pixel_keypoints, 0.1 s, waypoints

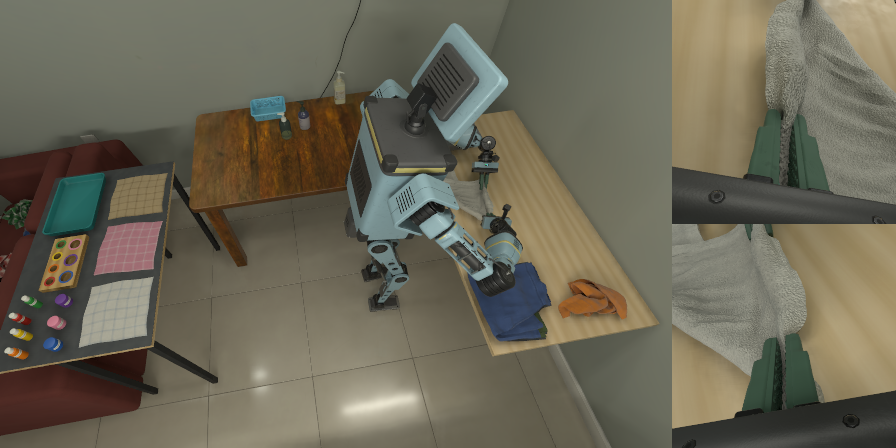R 701 -38 1607, 13 -35 93, 99 8 -11, 5. L 714 -177 1709, -5 100 8, -100 -5 8, 8. Base. Camera 2207, -4 -55 -83

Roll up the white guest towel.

R660499496649485497654484497 L647405495644442496647443496 B500500500
